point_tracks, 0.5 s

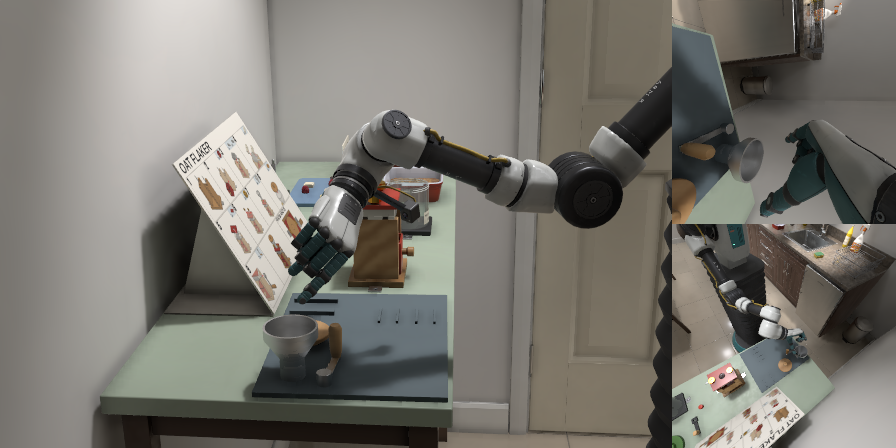R -49 80 1215, -66 74 12, 16 30 -94, 64, tips 15 -8 124, 15 99 126, 6 43 74, -10 40 66, -21 39 59. Base. Camera 609, -4 -95 -32
0: (357.2, 216.8, 1.200)
1: (296.1, 270.2, 1.254)
2: (303.8, 291.9, 1.175)
3: (0.015, -0.008, 0.124)
4: (0.015, 0.099, 0.126)
5: (0.006, 0.043, 0.074)
6: (-0.010, 0.040, 0.066)
7: (-0.021, 0.039, 0.059)
base: (0.000, 0.000, 0.000)

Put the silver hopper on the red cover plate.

0: (355.6, 223.2, 1.199)
1: (292.9, 276.1, 1.249)
2: (302.6, 298.6, 1.171)
3: (0.015, -0.007, 0.125)
4: (0.015, 0.101, 0.125)
7: (-0.021, 0.039, 0.060)
